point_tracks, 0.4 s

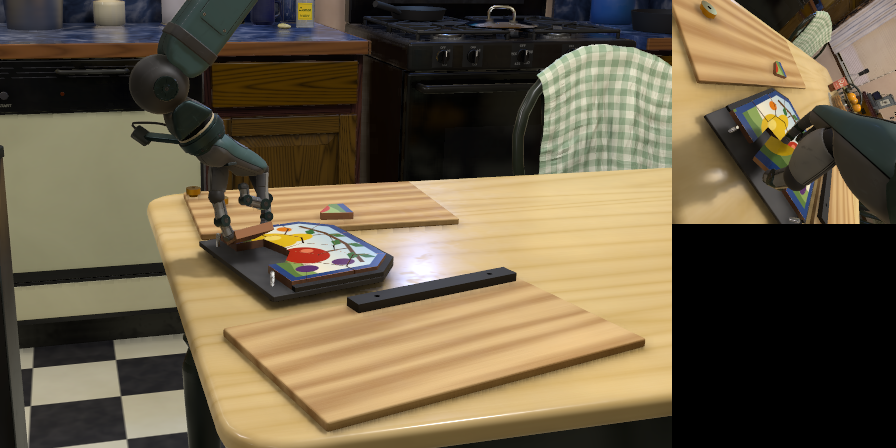R -125 4 1303, 12 98 13, 76 -17 62, 30, tips 15 16 124, 15 75 125, 6 45 63. Base. Camera 1198, 2 -96 -29
0: (234.4, 140.6, 1.288)
1: (231.3, 229.0, 1.287)
2: (260.4, 222.7, 1.318)
3: (0.015, 0.016, 0.124)
4: (0.015, 0.075, 0.125)
5: (0.006, 0.045, 0.063)
base: (0.000, 0.000, 0.000)

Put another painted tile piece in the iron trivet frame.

0: (235.5, 157.2, 1.294)
1: (236.8, 244.1, 1.298)
2: (257.0, 239.5, 1.320)
3: (0.016, 0.030, 0.122)
4: (0.016, 0.062, 0.123)
